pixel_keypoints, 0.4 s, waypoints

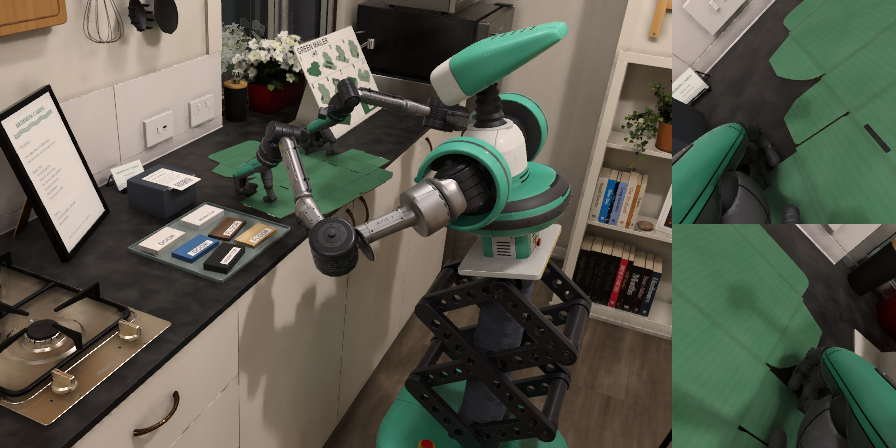R -44 -200 1971, 8 88 48, -83 -21 52, 26, tips 16 19 107, 16 75 108, 6 44 74, -10 40 66, -22 39 59. L -197 -56 1681, 1 91 42, 83 23 -51, 26, tips 17 -18 106, 16 -75 107, 6 -43 74, -10 -40 66, -22 -39 60. Base. Camera 1631, 6 -89 -46

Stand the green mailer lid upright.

R485341494496401494481398495t500499500i500500500m499500500r500500499l500500499 L431403489443475488424468489t500501500i500500501m500501500r500500500l500500500 B500500500
